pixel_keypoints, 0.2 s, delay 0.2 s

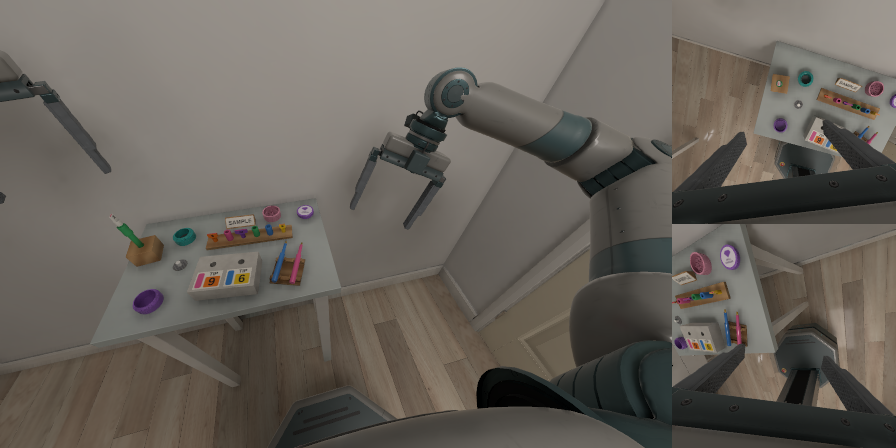R 107 -25 524, -34 78 53, 94 32 13, 128. L -478 -76 378, 0 69 72, 78 -45 43, 128. Base. Camera 526, 0 -69 -72

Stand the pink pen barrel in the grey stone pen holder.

R546409457499476484561488481 L139316500 B500500500
